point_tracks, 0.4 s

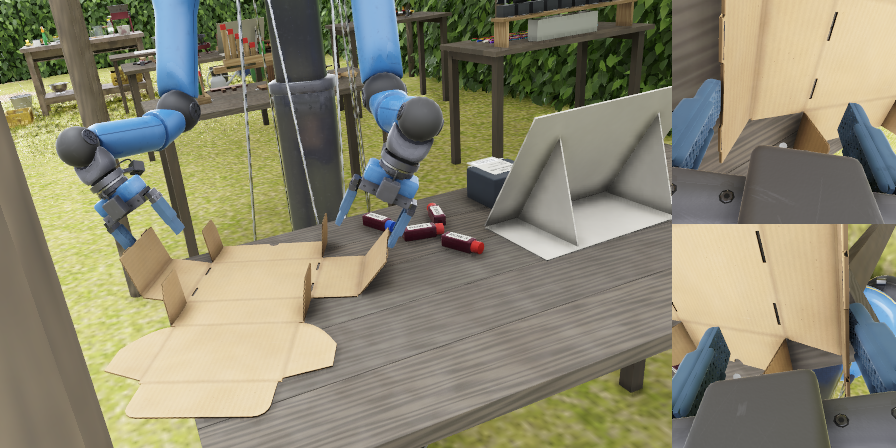R -347 30 1155, 57 77 27, -81 49 32, 94. L 57 8 1096, -38 83 41, -92 -39 -6, 94. Base. Camera 536, -11 -92 -39
0: (114.8, 190.0, 1.123)
1: (177.8, 224.3, 1.137)
2: (135.8, 252.6, 1.173)
10: (393.5, 171.0, 1.047)
11: (337.6, 215.1, 1.092)
12: (394.1, 239.4, 1.099)
base: (0.000, 0.000, 0.000)

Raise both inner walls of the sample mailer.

0: (140.2, 185.5, 1.114)
1: (197.6, 225.7, 1.134)
2: (159.7, 247.1, 1.162)
10: (363.5, 170.0, 1.053)
11: (316.7, 218.4, 1.100)
12: (364.7, 236.2, 1.104)
